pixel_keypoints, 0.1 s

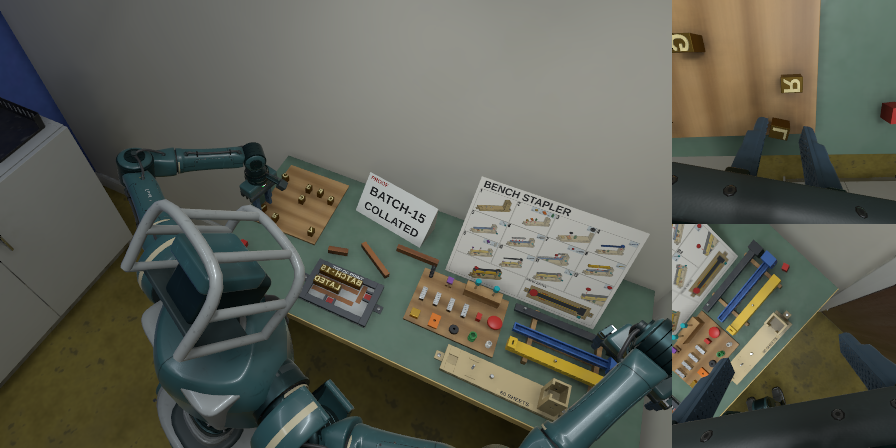R 507 262 826, 25 45 86, 48 71 -51, 110. L -225 -63 1462, 1 59 81, -65 62 -45, 34. Base. Camera 1203, 1 -59 -81

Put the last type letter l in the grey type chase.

R807700500 L421429503420475503432460503 B500500500
